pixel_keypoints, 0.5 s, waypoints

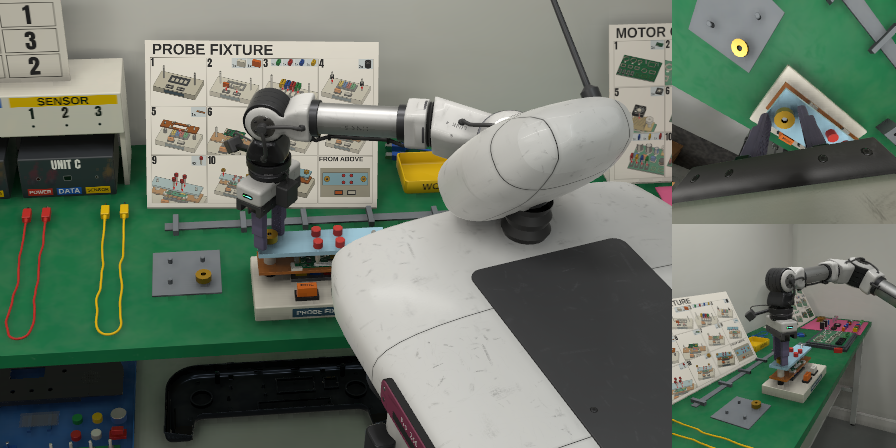R -108 17 1808, -3 81 59, 54 -49 69, 38. Camera 1205, 3 -80 -60

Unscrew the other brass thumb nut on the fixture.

R432422500424525502442503499
